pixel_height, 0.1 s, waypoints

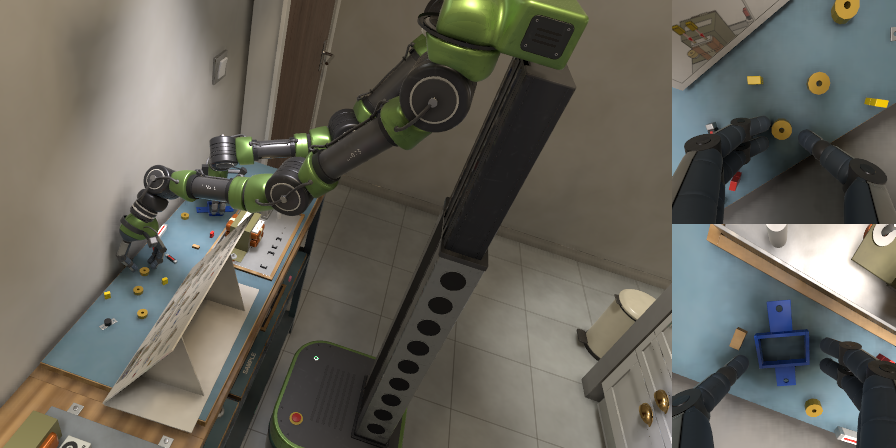R -176 963 1213, 0 100 0, 32 0 -95, 72, tips 0 -45 146, 12 44 147, -12 44 147. L -302 962 905, 8 99 -11, -81 0 -59, 28, tips 0 23 145, 12 -22 147, -12 -22 147. Base. Camera 1021, 13 62 77, 98 -21 0

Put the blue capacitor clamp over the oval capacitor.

R214203044500500501499t500500500i500500500m500500500 L143263059500500500499t500500500i500500500m500500500 B499500500
